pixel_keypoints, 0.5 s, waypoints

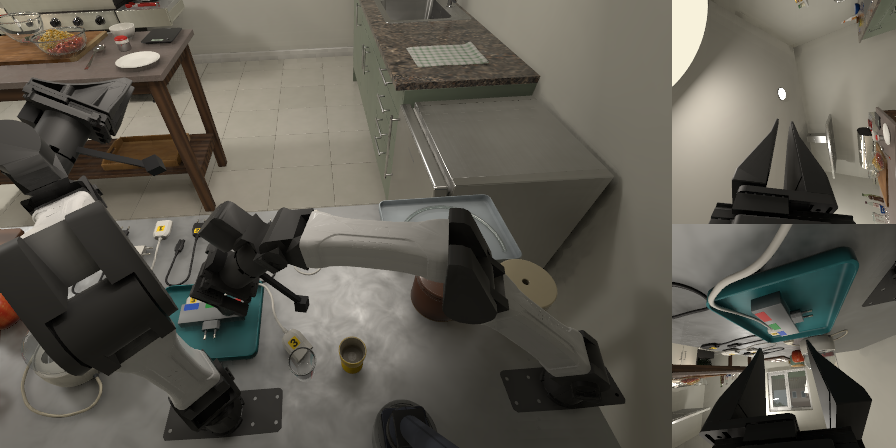R -201 144 627, -68 46 57, -4 76 -65, 56. L -338 -219 524, 22 -93 31, -40 20 89, 15. Camera 640, -3 -67 -74

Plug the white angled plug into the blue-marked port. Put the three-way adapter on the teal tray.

R445551431411564438402615439 L258391500293305499289287499
